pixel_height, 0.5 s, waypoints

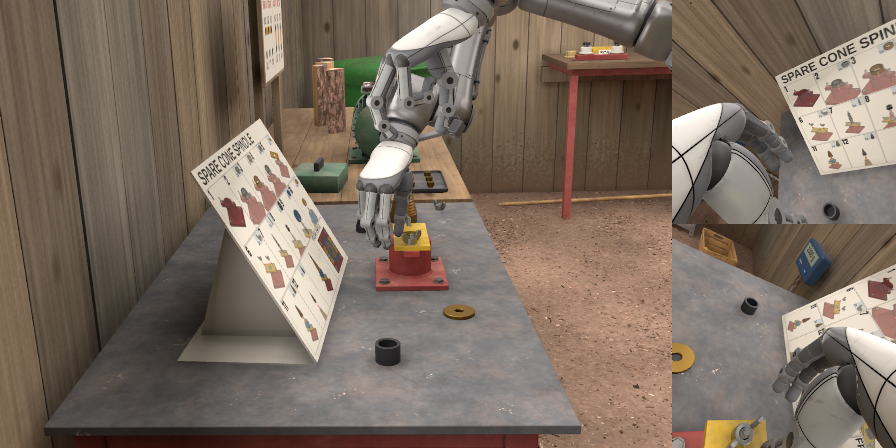R 75 376 1183, 0 100 0, -53 0 -85, 47, tips 12 13 135, 26 76 135, 7 76 135, -11 43 71. L 97 167 987, 0 100 0, 95 -1 31, 54, tips 13 -16 134, 25 -86 136, 7 -86 135, -11 -44 72. Base. Camera 474, -1 29 96, 100 3 0

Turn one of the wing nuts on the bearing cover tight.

R390233098500500500489t502512500m500499500r500500500 L414124307500500500499t500500500m500500500r500500499 B500500500
